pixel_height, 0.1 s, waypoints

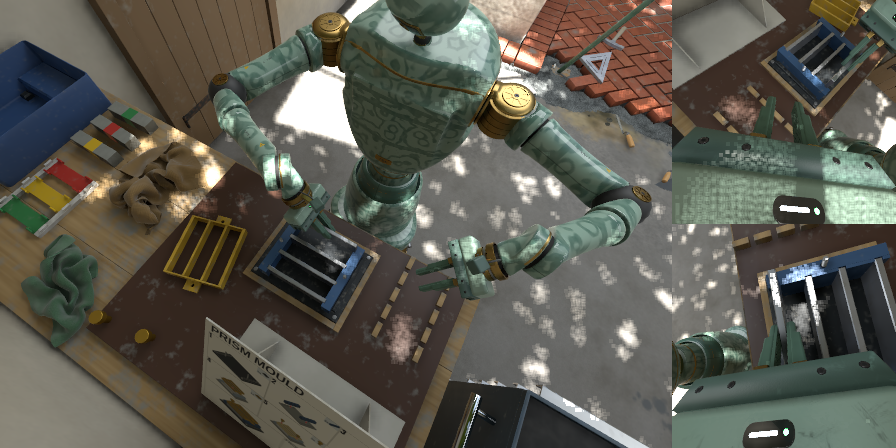R 0 719 313, 52 79 -32, -51 -1 -86, 10. L 203 623 164, -73 68 -6, -8 1 100, 24. Base. Camera 815, 3 91 42, 100 -3 0

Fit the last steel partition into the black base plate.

R327231091500499499490 L423279193 B500499500
